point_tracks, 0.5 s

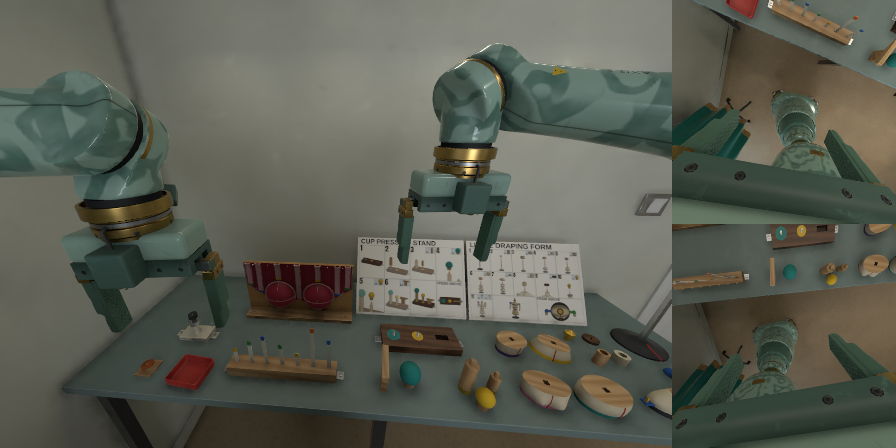R 161 43 337, 0 92 38, 100 -2 5, 110. L -203 114 275, 0 92 39, 100 -2 5, 110. Base. Head -3 22. Camera 667, 0 -92 -38
0: (458.4, 171.0, 0.291)
1: (399.2, 253.0, 0.334)
2: (483.3, 250.5, 0.341)
10: (136.8, 226.2, 0.229)
11: (224.1, 313.4, 0.279)
12: (114.5, 318.0, 0.272)
base: (0.000, 0.000, 0.000)
head: (-0.056, 0.391)

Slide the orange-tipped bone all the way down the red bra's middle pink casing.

0: (458.4, 171.0, 0.292)
1: (399.3, 252.8, 0.335)
2: (483.3, 250.4, 0.341)
10: (137.4, 226.0, 0.230)
11: (224.5, 313.2, 0.279)
12: (115.0, 317.8, 0.272)
base: (0.064, -0.007, -0.035)
